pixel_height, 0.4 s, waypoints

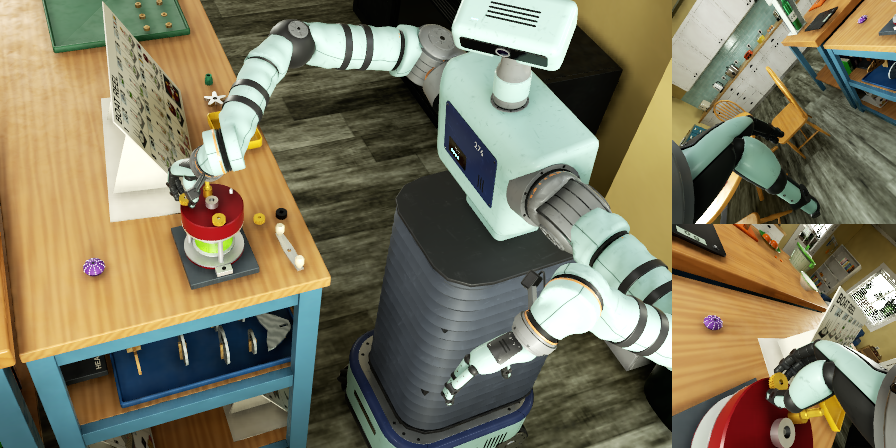R -205 1034 1018, 0 100 0, -75 0 66, 20, tips 14 25 104, 21 57 105, 5 58 105. L 277 941 583, 0 100 0, 92 0 39, 81, tips 13 10 103, 18 -89 104, 3 -90 105. Base. Camera 1188, 6 73 68, 100 -8 0

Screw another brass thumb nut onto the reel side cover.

R186197154500400499504t500498500i500502500m500501500 L477381249500500500500
